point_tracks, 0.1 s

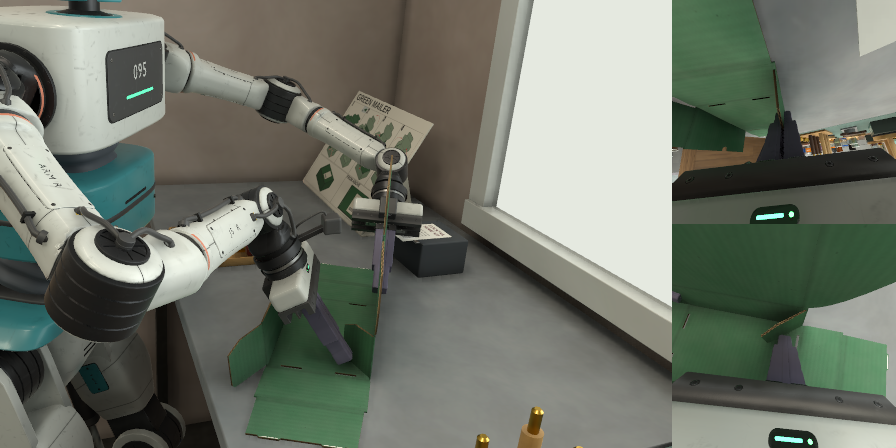R 8 192 948, 46 80 39, -3 45 -89, 0. L 78 108 1125, -13 85 -51, 99 11 -7, 2. Base. Camera 536, 8 -93 -35
0: (302.4, 290.8, 0.902)
1: (340.8, 347.7, 0.957)
2: (340.5, 356.2, 0.939)
10: (384.8, 226.1, 1.186)
11: (385.3, 284.7, 1.124)
12: (372.7, 283.3, 1.125)
base: (0.000, 0.000, 0.000)

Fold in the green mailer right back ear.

0: (312.0, 287.7, 0.917)
1: (348.3, 346.2, 0.969)
2: (347.8, 354.2, 0.951)
10: (383.7, 230.5, 1.188)
11: (383.4, 289.4, 1.126)
12: (371.9, 288.0, 1.127)
